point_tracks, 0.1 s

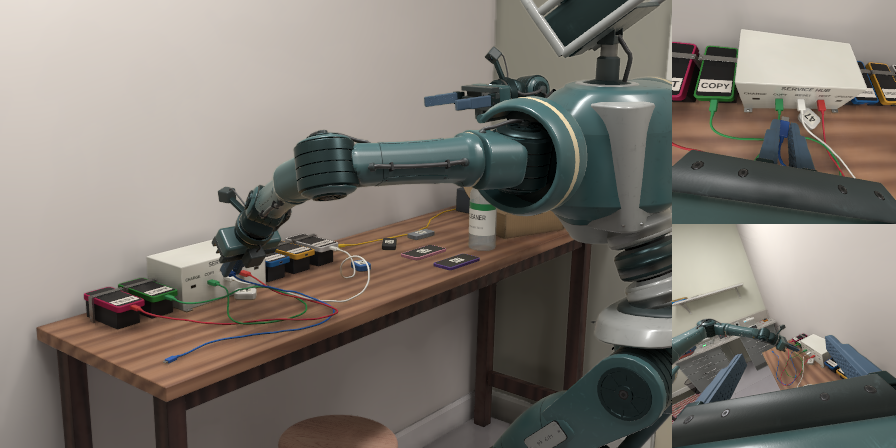R 220 -243 1848, -91 18 -39, -41 -17 89, 110. L -197 84 1733, -38 55 75, 83 -16 54, 13. Base. Camera 599, 0 -97 -25
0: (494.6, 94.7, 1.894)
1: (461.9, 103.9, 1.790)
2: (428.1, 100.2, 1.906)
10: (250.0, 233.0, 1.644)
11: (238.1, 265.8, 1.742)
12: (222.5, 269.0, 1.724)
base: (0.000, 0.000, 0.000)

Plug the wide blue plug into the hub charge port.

0: (494.5, 94.8, 1.894)
1: (461.8, 103.9, 1.790)
2: (428.0, 100.2, 1.906)
10: (238.4, 241.3, 1.646)
11: (217.9, 275.5, 1.735)
12: (209.1, 277.7, 1.722)
